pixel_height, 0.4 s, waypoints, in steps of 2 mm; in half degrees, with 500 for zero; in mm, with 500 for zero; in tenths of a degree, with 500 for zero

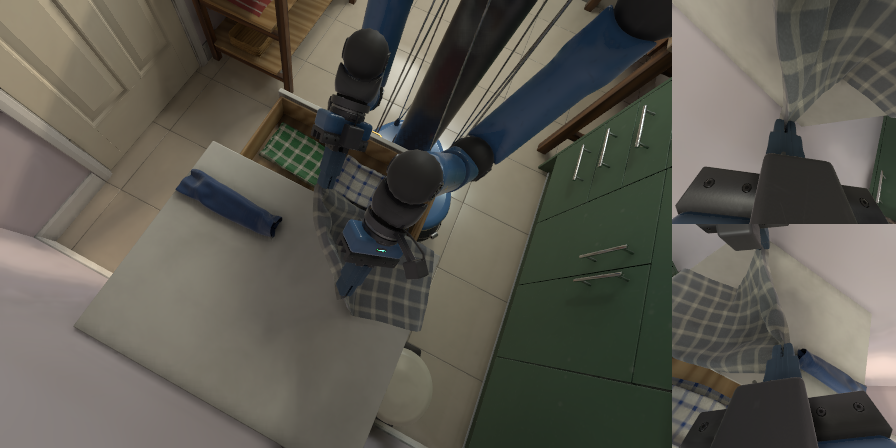R 26 540 255, -25 66 -71, -88 -46 -11, 2. L 62 539 56, -35 73 -59, 91 42 -2, 2. Base. Camera 1521, 8 95 30, 100 -8 0

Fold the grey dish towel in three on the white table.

R319183509497487520498 L362289509499485519498 B500500500
